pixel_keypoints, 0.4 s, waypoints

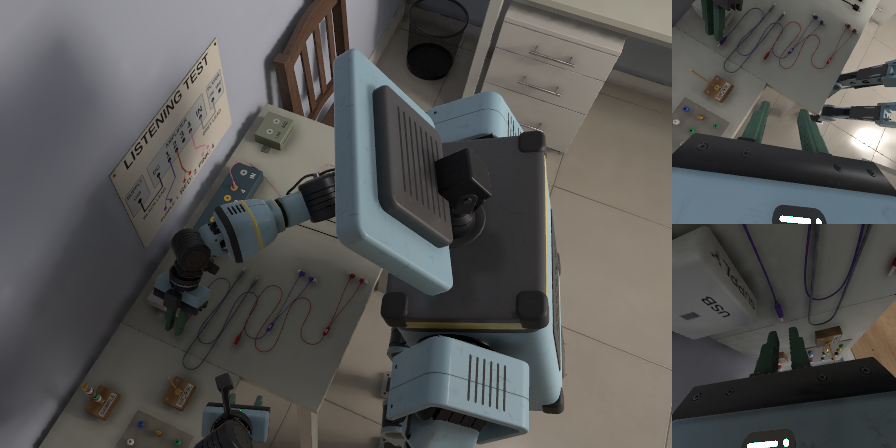R -363 232 1428, -27 86 44, 89 40 -22, 16. L -171 335 1196, 2 -9 100, 100 8 -1, 40. Base. Camera 1400, 2 -51 -86

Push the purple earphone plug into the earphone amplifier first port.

R350593515334652515348662515 L398802500 B500500500
